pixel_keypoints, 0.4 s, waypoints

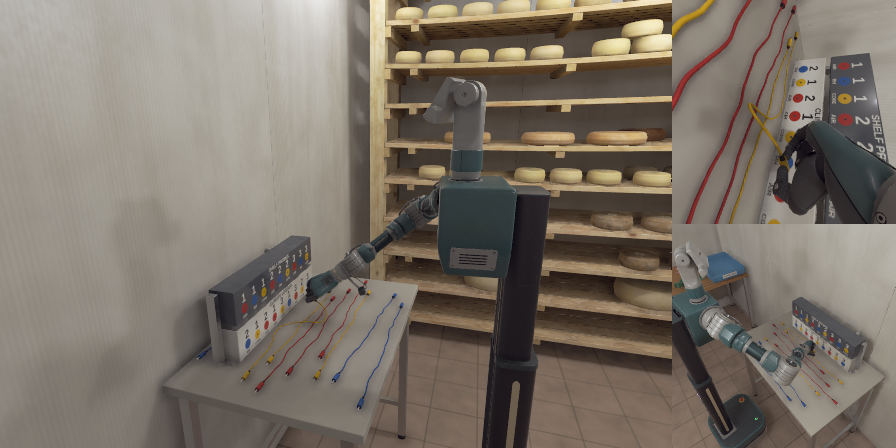R -92 288 1498, -48 57 67, -70 21 -68, 2, tips 18 34 106, 18 58 108, 6 45 65, -10 42 57, -21 41 52. Base. Camera 733, -2 -96 -27

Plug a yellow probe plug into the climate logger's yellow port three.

R487601477469626462468628466t501504498i501497499m500500500r500500500l501500500 B500500500
